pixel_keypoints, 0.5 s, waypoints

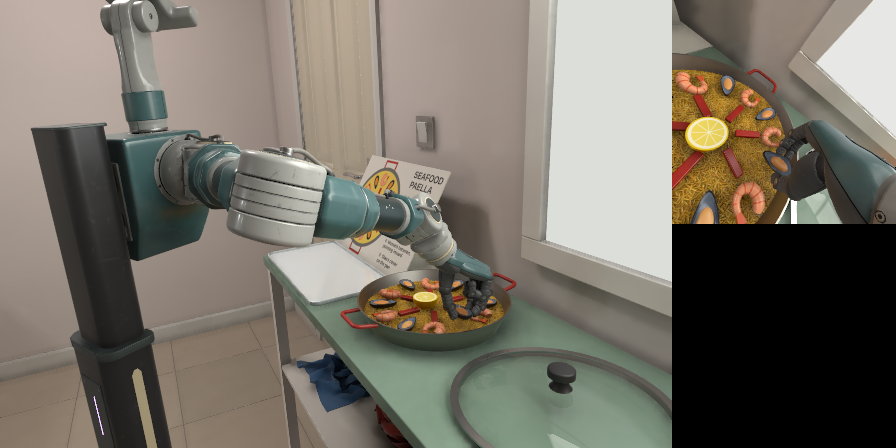R 234 158 881, 7 96 28, 93 -16 32, 23, tips 15 27 124, 24 66 125, 6 66 125, -10 42 58, -22 41 52. Base. Camera 475, -7 -96 -27

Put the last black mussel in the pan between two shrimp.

R626555513619647515632641511t501507498i499498499m500497499r500500500l501499501 B500500500
